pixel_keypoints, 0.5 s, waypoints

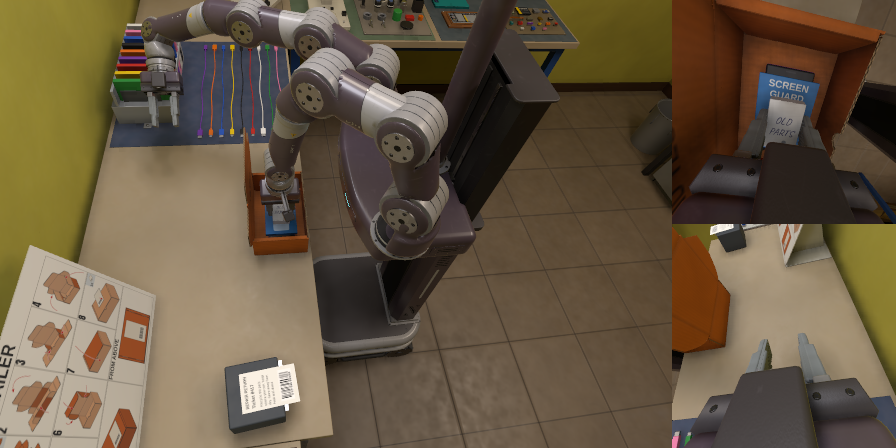R -445 -266 1052, 5 99 9, -99 6 -16, 40. L -151 -40 1095, -11 42 90, 99 -6 14, 45. Base. Camera 1709, 10 -55 -83

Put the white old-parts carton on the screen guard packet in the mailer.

R326276500 L443447508459478508429480506 B500500500
